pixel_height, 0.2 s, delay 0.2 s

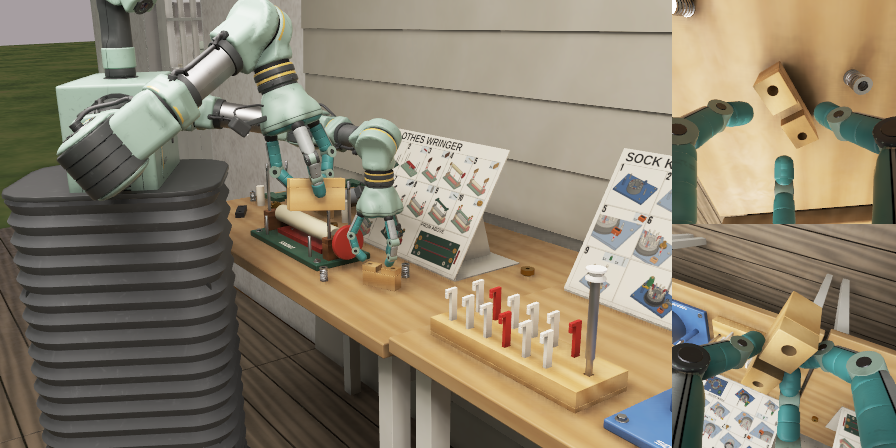R -38 247 1030, 30 94 -15, -21 22 95, 21, tips 0 -26 147, 9 12 142, -9 12 142. L 77 494 1446, 0 100 0, 58 0 81, 56, tips 0 36 146, 31 -18 146, -31 -18 147. Base. Camera 566, -1 28 96, 100 3 0

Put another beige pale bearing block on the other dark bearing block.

R314186320500500500485t500509497i499496499m501496499 L379267043500500500501t500500500i500500500m500500500 B500500500
